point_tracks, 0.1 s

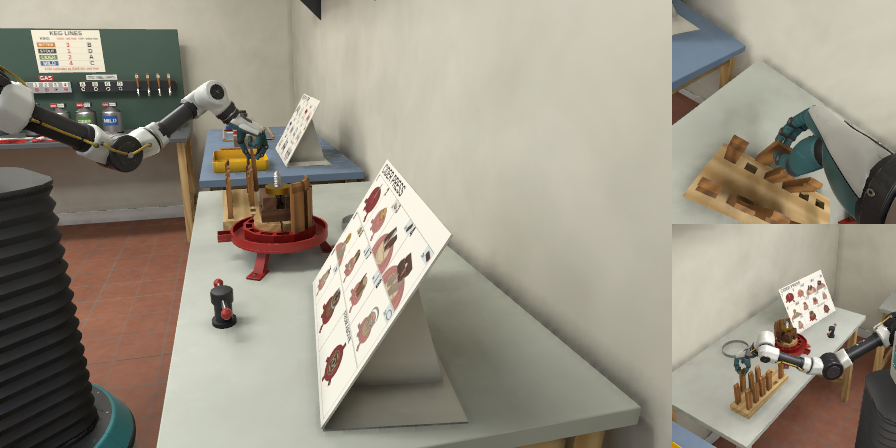R -259 -215 1502, 1 89 46, 97 -12 22, 10, tips 15 34 124, 23 59 125, 6 58 125, -10 42 57, -22 41 52. Base. Camera 454, 0 -94 -33
0: (248.8, 116.1, 1.447)
1: (247.4, 154.5, 1.499)
2: (257.0, 153.7, 1.505)
3: (0.015, 0.034, 0.124)
4: (0.023, 0.059, 0.125)
5: (0.006, 0.058, 0.125)
6: (-0.010, 0.042, 0.057)
7: (-0.022, 0.041, 0.052)
base: (0.000, 0.000, 0.000)

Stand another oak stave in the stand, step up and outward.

0: (257.3, 115.4, 1.410)
1: (258.0, 154.5, 1.465)
2: (264.5, 153.6, 1.471)
3: (0.016, 0.045, 0.121)
4: (0.022, 0.054, 0.123)
5: (0.006, 0.053, 0.123)
6: (-0.010, 0.042, 0.056)
7: (-0.022, 0.042, 0.051)
